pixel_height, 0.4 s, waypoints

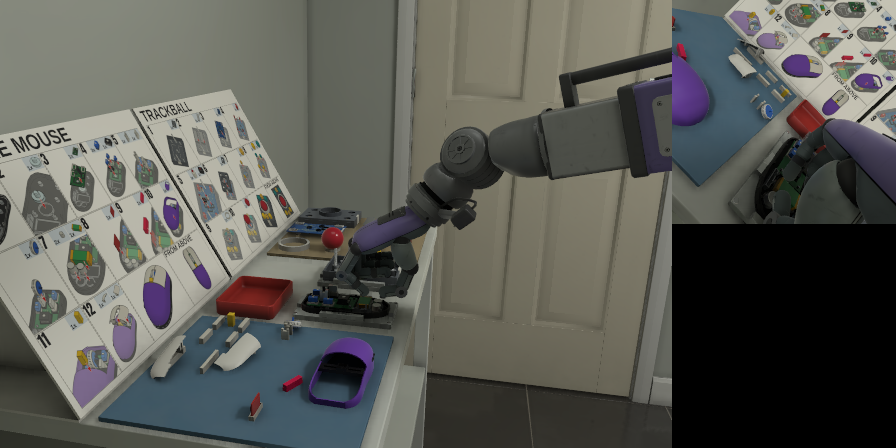R 53 341 780, -5 100 3, -100 -5 8, 0, tips 18 34 104, 19 62 104, 7 34 79, -8 30 73, -18 31 64. Base. Camera 371, 0 29 96, 100 -1 0

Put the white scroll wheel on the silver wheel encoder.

R327297040553510493500t500500500i500499500m500502507r500501504l500501506 B500500500
